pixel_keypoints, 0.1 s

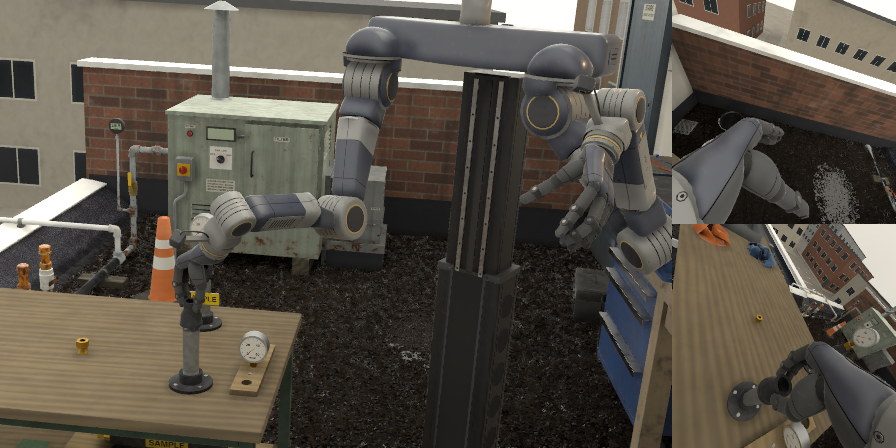R -288 156 1618, -6 96 27, -67 -24 70, 24, tips 16 27 124, 23 66 125, 6 67 125, -10 43 56, -22 42 51. L 315 -14 1221, -78 62 10, -26 -47 84, 96, tips 15 12 123, 21 -106 124, 4 -106 125, -13 -107 122, -28 -104 102. Base. Camera 803, 5 -96 -28

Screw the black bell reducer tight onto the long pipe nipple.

R356530501356620502355611499t501516495i499493498m500491497r500500500l500500500 L771411500 B500500500
